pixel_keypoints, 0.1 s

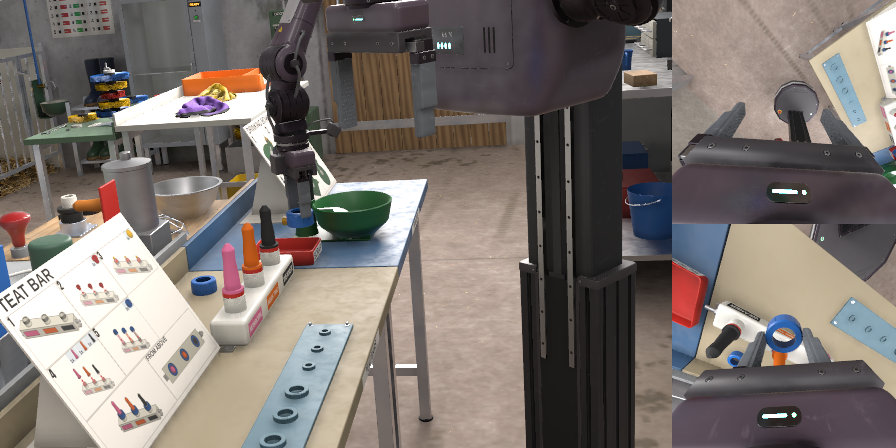R -72 -32 1726, 9 96 28, 42 22 -88, 53. L 51 -109 919, 9 96 28, -63 -16 76, 110. Base. Camera 639, -9 -96 -28

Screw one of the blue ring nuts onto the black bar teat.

R440366519436451512459456525 L538170500508338500590351500 B500500500
